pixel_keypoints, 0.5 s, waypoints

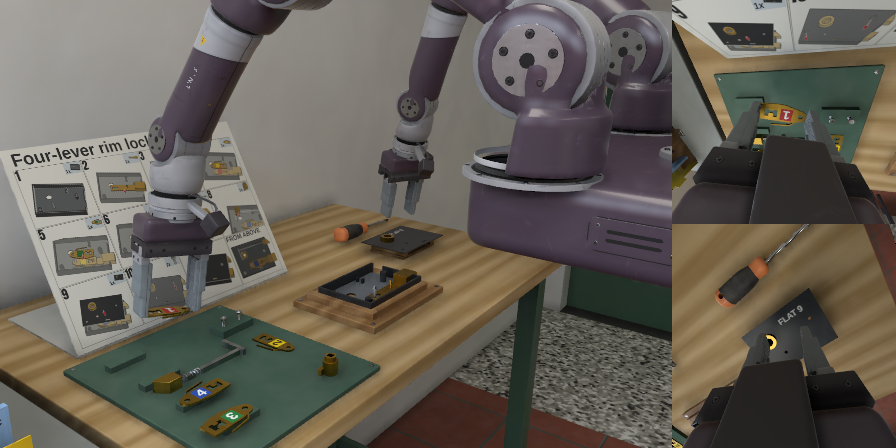R 127 -32 1327, -12 87 48, 89 -12 44, 46. L -229 108 885, -12 97 20, 79 -3 62, 65. Base. Camera 424, 1 -96 -29

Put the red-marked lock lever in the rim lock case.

R571395500 L385476535399597527347584575 B500500500
